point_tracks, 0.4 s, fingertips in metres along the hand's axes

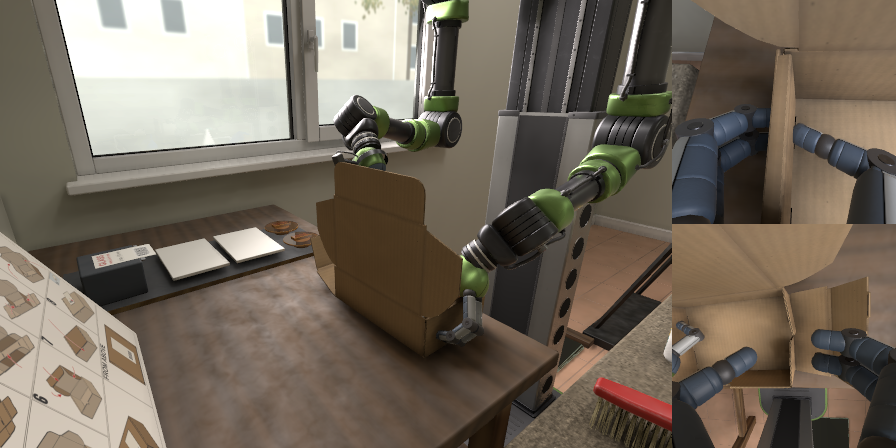R 48 -8 772, -16 98 6, -59 -15 80, 46, tips 0 -32 129, 12 31 131, -12 31 131. L 171 195 605, -43 88 -21, -58 -9 81, 4, tips 0 13 126, 12 -9 130, -12 -6 129. Base. Camera 410, -2 -94 -34
0: (367.0, 163.1, 0.764)
1: (367.6, 221.3, 0.746)
2: (348.0, 217.0, 0.798)
3 thumb: (0.000, -0.032, 0.129)
4 index: (0.012, 0.031, 0.131)
5 middle: (-0.012, 0.031, 0.131)
10: (463.1, 274.2, 0.630)
11: (431.8, 336.9, 0.615)
12: (443.3, 342.0, 0.596)
13 thumb: (0.000, 0.013, 0.126)
14 index: (0.012, -0.009, 0.130)
15 middle: (-0.012, -0.006, 0.129)
base: (0.000, 0.000, 0.000)

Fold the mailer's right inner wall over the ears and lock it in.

0: (332.0, 158.7, 0.848)
1: (333.7, 210.2, 0.822)
2: (318.3, 208.9, 0.876)
10: (464.1, 276.6, 0.632)
11: (433.8, 339.5, 0.616)
12: (443.5, 343.9, 0.600)
13 thumb: (0.000, 0.007, 0.123)
14 index: (0.012, 0.001, 0.126)
15 middle: (-0.012, 0.000, 0.126)
